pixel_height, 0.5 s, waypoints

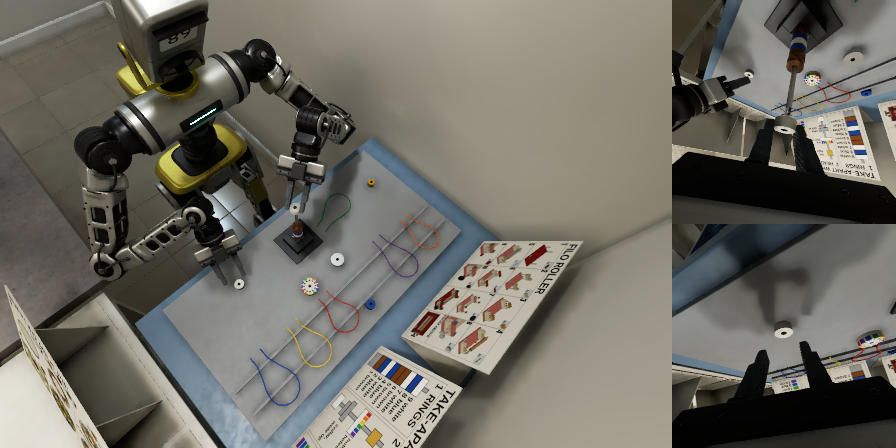R -225 917 281, 31 79 -53, 86 0 51, 42. L -54 750 413, -17 71 -69, 97 0 -25, 25. Base. Camera 984, 6 90 44, 100 -6 0

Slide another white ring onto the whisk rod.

R232275068 L296215180500500500475 B500500500
